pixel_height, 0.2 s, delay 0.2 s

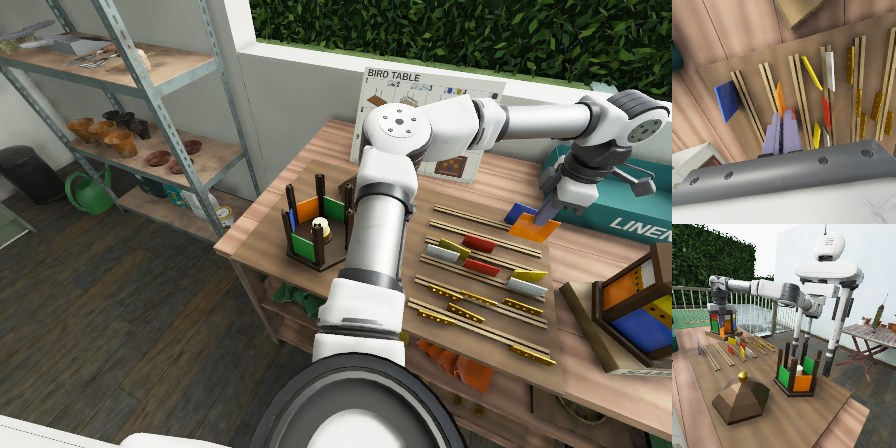R 438 422 386, 0 100 0, -41 0 -91, 2. Base. Camera 576, 0 75 66, 100 0 0

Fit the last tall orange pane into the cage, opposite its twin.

R523195222499476500498 B500500500
